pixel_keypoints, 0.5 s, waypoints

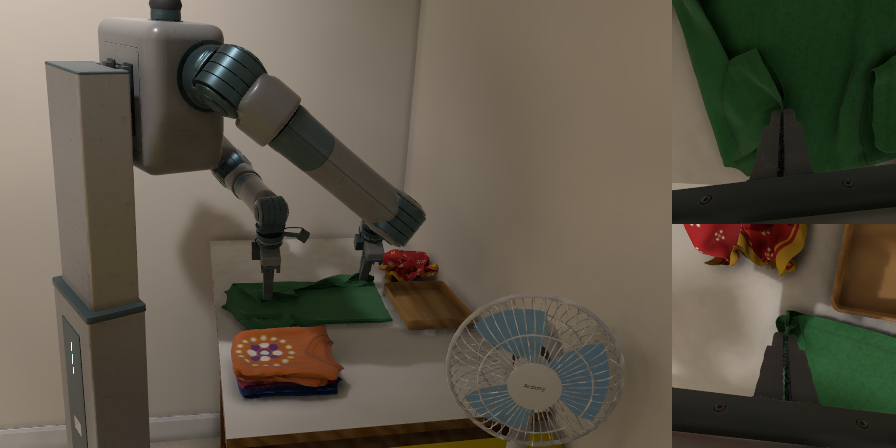R 79 146 1864, -12 69 71, 12 72 -68, 4. L -181 185 1709, -9 83 54, 15 55 -82, 3. Base. Camera 1539, 5 -95 -32

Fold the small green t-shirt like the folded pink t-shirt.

R536547484527571493529592487 L433548501431610496431596503 B500500500
